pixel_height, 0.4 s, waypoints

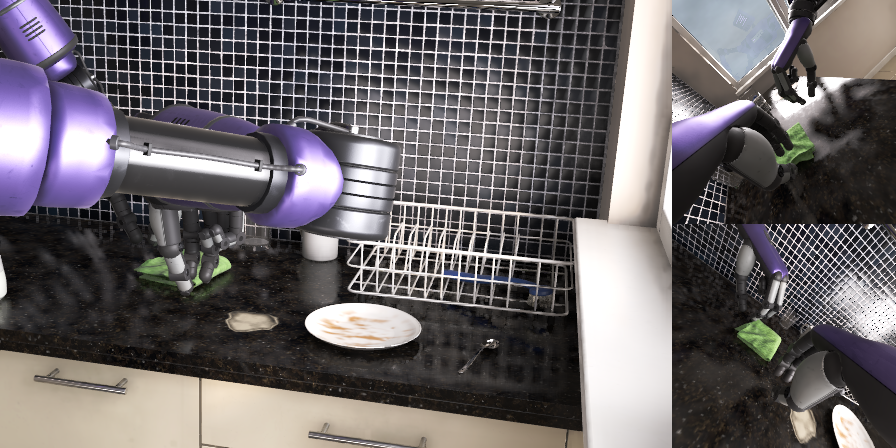R -239 548 1562, 6 98 17, 31 -18 93, 23, tips 26 57 218, 41 106 219, 11 106 219, -17 71 115, -37 69 105. L -363 538 1783, 17 98 -9, -87 19 45, 31, tips 26 -54 217, 41 -111 219, 11 -111 219, -17 -70 115, -37 -69 105. Camera 614, 1 27 96, 100 -4 0

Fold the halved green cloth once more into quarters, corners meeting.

R191274066500500500501t500500500i500501500m500500499r500500500l500500500 L154252035497499493503t500502500i500498500m500500500r500500500l500500500
